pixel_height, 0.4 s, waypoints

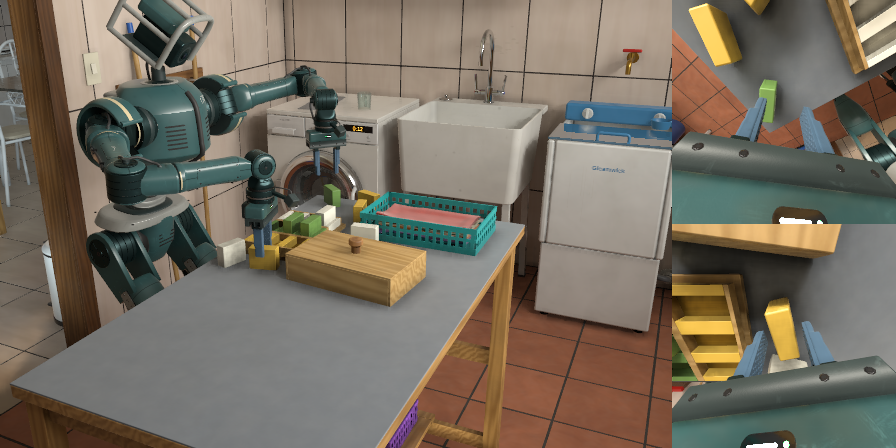R -184 640 1546, 0 100 0, -22 0 -98, 47. L -35 571 1978, 1 100 0, -96 1 -29, 45. Base. Camera 693, 0 35 94, 100 1 0

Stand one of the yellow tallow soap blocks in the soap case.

R263250045500501500500 L330168113500487500500 B500501500
